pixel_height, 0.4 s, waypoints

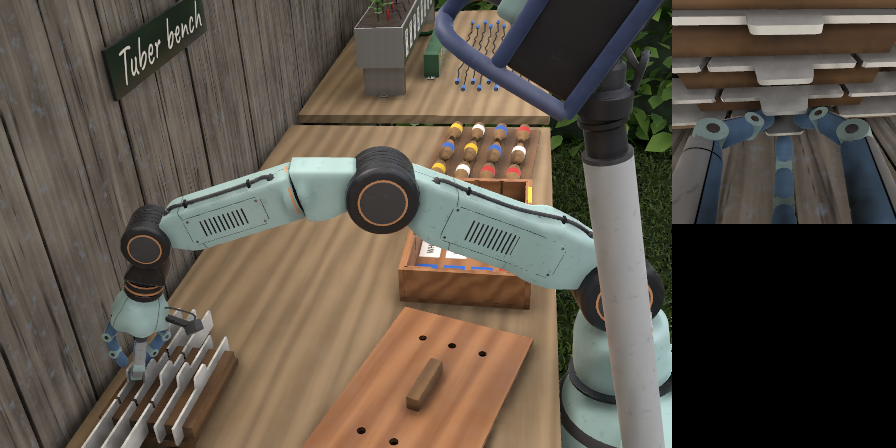R -400 777 931, -31 95 1, -66 -21 -72, 24, tips 0 -20 147, 17 10 147, -17 10 147. Base. Camera 846, -4 50 86, 100 9 0

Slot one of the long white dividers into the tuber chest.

R135364065500500500498t500502500i498499500m502499500 B500500500
